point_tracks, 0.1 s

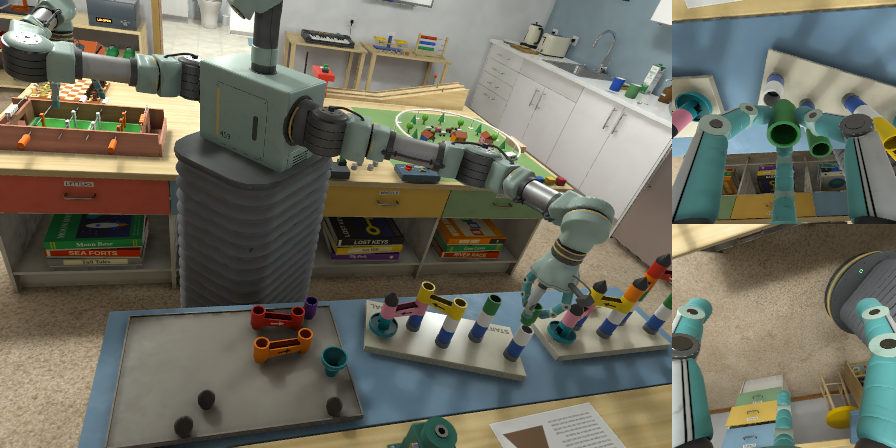R -789 -385 1278, -17 81 55, 85 41 -33, 142, tips 0 -82 147, 71 41 147, -71 41 147. L 432 187 940, -18 82 55, -75 25 -62, 25, tips 0 20 145, 18 -10 145, -18 -10 145. Base. Camera 777, 17 -82 -55
0: (62.9, 52.0, 1.212)
1: (52.8, 85.5, 1.305)
2: (87.8, 102.3, 1.251)
3: (0.000, -0.082, 0.147)
4: (0.071, 0.041, 0.147)
5: (-0.071, 0.041, 0.147)
10: (557.6, 266.8, 0.874)
11: (527.3, 312.4, 0.926)
12: (536.9, 304.8, 0.954)
13: (0.000, 0.020, 0.145)
14: (0.018, -0.010, 0.145)
15: (-0.018, -0.010, 0.145)
base: (0.000, 0.000, 0.000)

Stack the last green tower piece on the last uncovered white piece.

0: (62.7, 52.1, 1.212)
1: (52.8, 85.6, 1.305)
2: (87.8, 102.3, 1.251)
10: (563.5, 268.7, 0.881)
11: (535.2, 312.7, 0.938)
12: (541.4, 307.4, 0.956)
13: (0.000, 0.002, 0.136)
14: (-0.006, 0.004, 0.131)
15: (0.006, 0.003, 0.131)
